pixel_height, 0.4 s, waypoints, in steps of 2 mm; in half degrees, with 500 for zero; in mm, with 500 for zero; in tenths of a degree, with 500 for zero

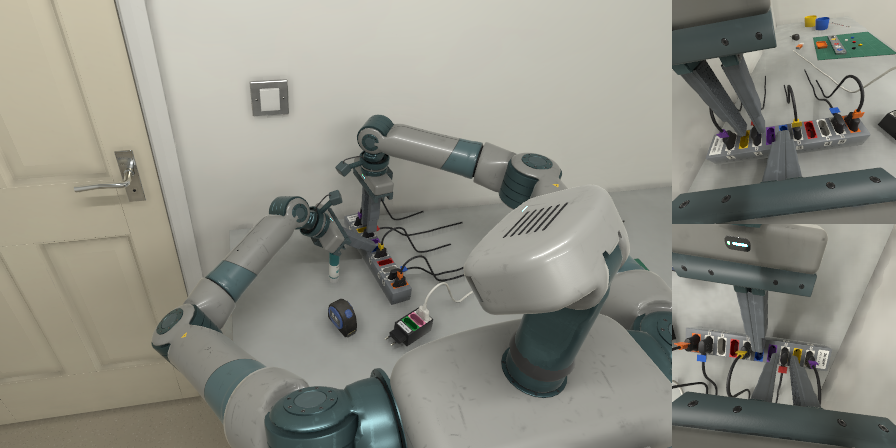R 101 839 994, 0 100 0, -36 0 93, 22. L 100 864 938, 72 63 29, 36 1 -93, 0. Base. Camera 1741, 1 65 76, 100 -2 0

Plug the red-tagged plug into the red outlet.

R367230438500500500500 L368251429497500503501 B500500500
